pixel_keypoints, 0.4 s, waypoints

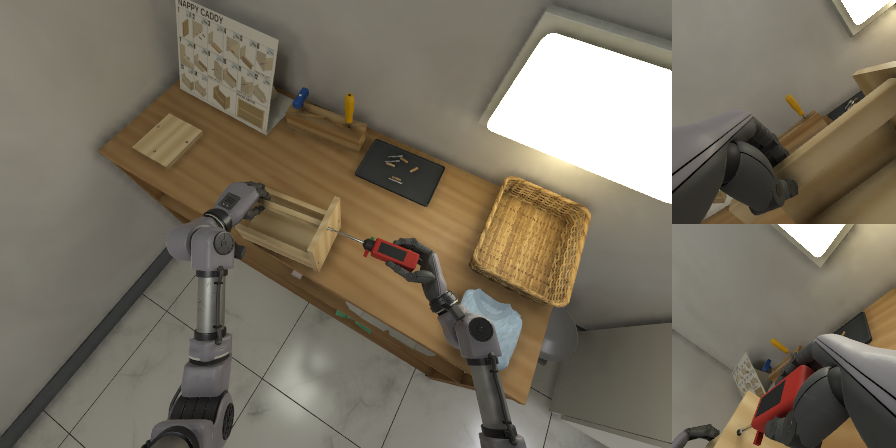R 141 70 695, -92 -36 16, 39 -84 37, 35, tips 13 20 124, 22 69 125, 5 71 125, -13 72 121, -32 65 109. L -190 -53 763, 21 0 98, -40 91 9, 9, tips 15 -36 124, 22 -60 126, 5 -60 125, -12 -60 122, -31 -62 109. Base. Head 0 66. Camera 1608, 0 -41 -91

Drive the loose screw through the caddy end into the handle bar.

R605570504553553506559530498t516550476i498474490m500484495r499494499l500500500 L402465501425474500429464500t507459477i497533482m500512494r500507498l508505498 B500500500 E496500
